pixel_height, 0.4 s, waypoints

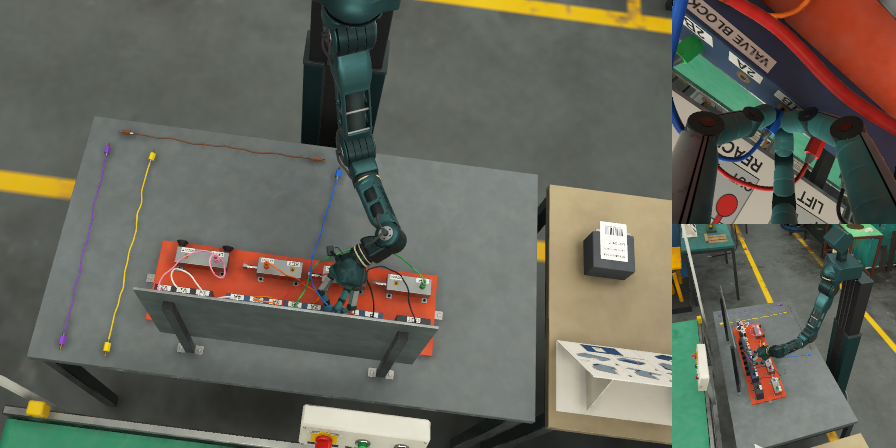R 113 1832 528, -24 74 -63, 97 21 -12, 10, tips 0 -17 151, 5 3 148, -14 8 152. Base. Camera 1927, 6 92 38, 100 -6 0

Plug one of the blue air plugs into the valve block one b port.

R335308097500500501514t500497500i512507505m496503500 B500500500
